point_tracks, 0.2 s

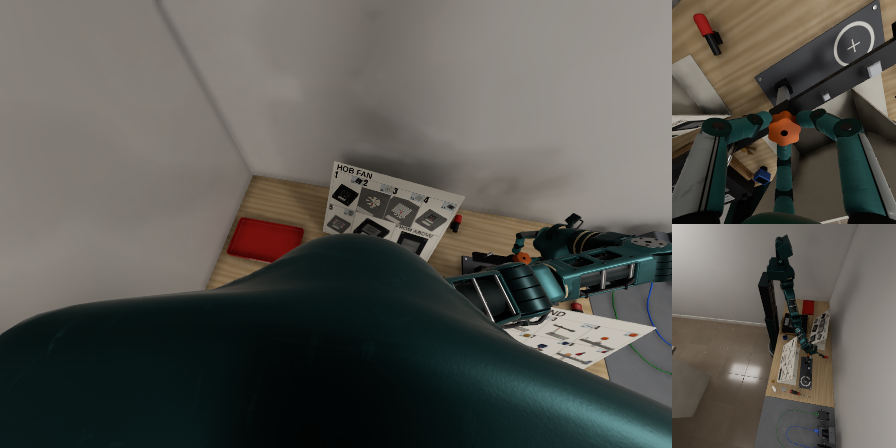R 536 99 642, 0 42 91, 33 86 -39, 34, tips 0 -25 152, 22 13 152, -22 13 152. Base. Camera 1691, 0 -41 -91
0: (560.3, 243.6, 0.533)
1: (516.0, 249.0, 0.653)
2: (528.4, 266.3, 0.632)
3: (0.000, -0.025, 0.152)
4: (0.022, 0.013, 0.152)
5: (-0.022, 0.013, 0.152)
base: (0.000, 0.000, 0.000)

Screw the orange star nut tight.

0: (561.0, 243.4, 0.532)
1: (520.3, 248.2, 0.653)
2: (524.6, 266.8, 0.630)
3: (0.000, -0.026, 0.153)
